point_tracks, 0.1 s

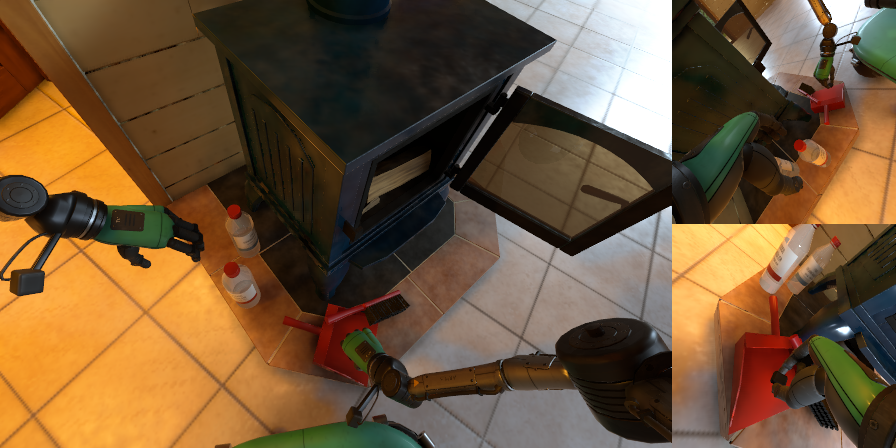R 42 330 756, -3 46 89, -62 -70 34, 7, tips 16 30 125, 16 60 125, 7 45 63, -11 43 56, -22 42 51. L -300 63 537, -8 50 86, -97 16 -18, 70, tips 15 -4 124, 21 -89 125, 4 -89 125, -12 -90 122, -26 -88 109. Camera 978, 8 -49 -87
0: (355.8, 348.6, 0.650)
1: (354.9, 357.1, 0.752)
2: (348.0, 348.0, 0.761)
3: (0.016, 0.030, 0.125)
4: (0.016, 0.060, 0.125)
5: (0.007, 0.045, 0.063)
6: (-0.011, 0.043, 0.056)
7: (-0.022, 0.042, 0.051)
10: (136.3, 225.1, 0.434)
11: (142.5, 262.2, 0.529)
12: (195.6, 253.1, 0.545)
13: (0.015, -0.004, 0.124)
14: (0.021, -0.089, 0.125)
15: (0.004, -0.089, 0.125)
16: (-0.012, -0.090, 0.122)
17: (-0.026, -0.088, 0.109)

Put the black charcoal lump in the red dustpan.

0: (355.1, 348.9, 0.655)
1: (353.7, 356.2, 0.758)
2: (348.9, 349.4, 0.765)
3: (0.017, 0.043, 0.121)
4: (0.017, 0.048, 0.121)
10: (136.2, 224.9, 0.433)
11: (142.4, 262.1, 0.529)
12: (195.5, 252.9, 0.545)
16: (-0.012, -0.089, 0.121)
17: (-0.027, -0.092, 0.108)
